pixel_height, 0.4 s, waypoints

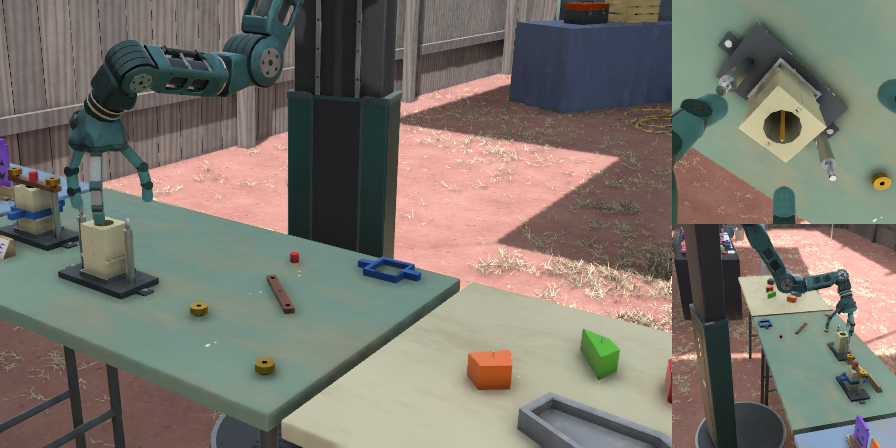R -383 412 1299, -1 100 1, 92 2 -38, 108, tips 0 -54 158, 68 39 152, -48 27 157. Base. Camera 555, 1 32 95, 100 -2 0

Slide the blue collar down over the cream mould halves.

R102201143500500500469t500514497i499500500m529483496 B500500500
